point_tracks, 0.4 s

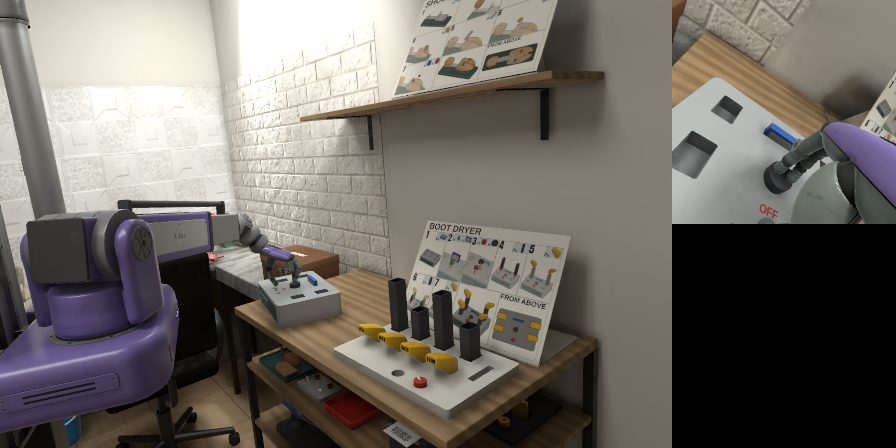R -163 181 1427, 14 98 17, 97 -17 18, 45, tips 16 17 122, 24 77 123, 6 77 122, -9 31 79, -19 32 70. Camera 529, -9 -98 -19
0: (278.2, 243.2, 1.407)
1: (274.2, 281.3, 1.422)
2: (294.1, 277.4, 1.433)
3: (0.016, 0.017, 0.122)
4: (0.024, 0.077, 0.123)
5: (0.006, 0.077, 0.122)
6: (-0.009, 0.031, 0.079)
7: (-0.019, 0.032, 0.070)

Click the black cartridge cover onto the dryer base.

0: (278.8, 240.8, 1.407)
1: (274.1, 278.8, 1.421)
2: (294.0, 275.4, 1.433)
5: (0.007, 0.078, 0.123)
6: (-0.009, 0.031, 0.078)
7: (-0.018, 0.032, 0.070)
